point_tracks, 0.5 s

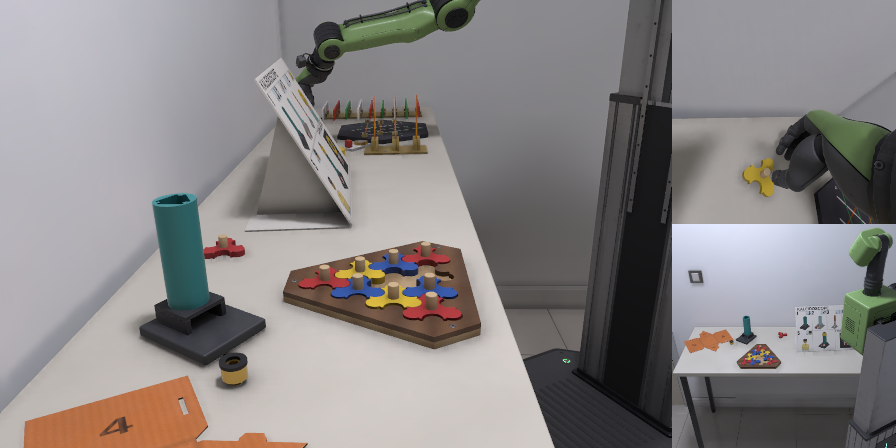R -83 -266 1493, 4 92 39, -61 -29 74, 23, tips 15 28 125, 24 66 125, 7 66 125, -10 41 66. Base. Camera 344, -4 -94 -35
0: (299.3, 70.0, 1.447)
1: (307.0, 119.6, 1.477)
2: (297.4, 117.0, 1.509)
3: (0.015, 0.028, 0.125)
4: (0.024, 0.066, 0.125)
5: (0.007, 0.066, 0.125)
6: (-0.010, 0.041, 0.066)
base: (0.000, 0.000, 0.000)

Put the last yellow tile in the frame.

0: (299.6, 79.3, 1.456)
1: (306.5, 128.1, 1.488)
2: (298.2, 126.1, 1.514)
3: (0.015, 0.032, 0.124)
4: (0.023, 0.063, 0.125)
5: (0.007, 0.063, 0.125)
